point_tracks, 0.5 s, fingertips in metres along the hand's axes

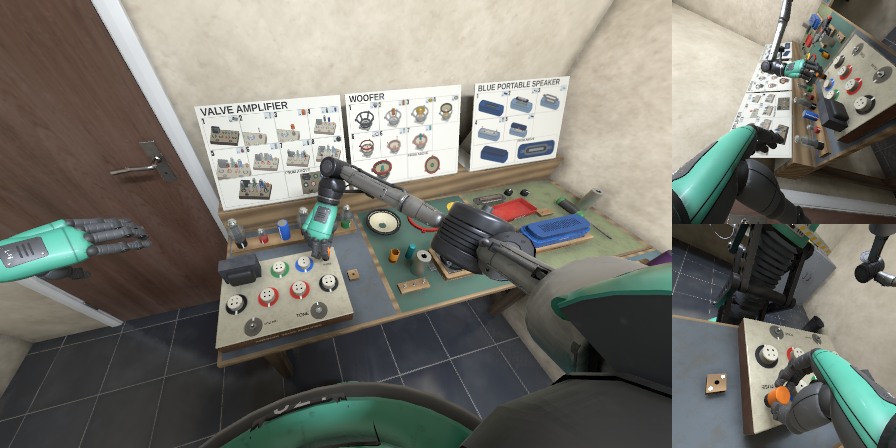R -28 71 627, 0 68 73, -39 67 -63, 17, tips 15 32 124, 24 64 125, 6 65 125, -10 40 64, -21 39 57. L -429 65 432, -7 19 98, -83 53 -16, 96, tips 15 12 123, 21 -106 124, 4 -106 125, -13 -107 122, -28 -104 102. Base. Head -14 46. Camera 604, 1 -68 -73
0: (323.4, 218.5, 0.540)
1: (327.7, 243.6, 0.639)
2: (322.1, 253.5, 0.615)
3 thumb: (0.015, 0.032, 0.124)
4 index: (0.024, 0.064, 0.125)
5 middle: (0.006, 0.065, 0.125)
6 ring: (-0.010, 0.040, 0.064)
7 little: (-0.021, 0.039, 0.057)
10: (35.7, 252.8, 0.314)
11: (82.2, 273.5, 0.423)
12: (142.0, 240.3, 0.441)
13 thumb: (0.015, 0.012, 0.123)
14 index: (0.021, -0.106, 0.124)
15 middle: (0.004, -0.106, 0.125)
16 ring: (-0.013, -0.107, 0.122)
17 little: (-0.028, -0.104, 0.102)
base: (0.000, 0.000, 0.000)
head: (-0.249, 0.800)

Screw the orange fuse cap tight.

0: (323.7, 219.4, 0.539)
1: (329.2, 248.3, 0.628)
2: (321.6, 250.0, 0.625)
3 thumb: (0.017, 0.057, 0.115)
4 index: (0.022, 0.052, 0.121)
5 middle: (0.006, 0.053, 0.120)
6 ring: (-0.010, 0.040, 0.058)
7 little: (-0.021, 0.039, 0.053)
10: (35.6, 252.9, 0.314)
11: (82.1, 273.6, 0.422)
12: (142.0, 240.3, 0.441)
head: (-0.250, 0.798)
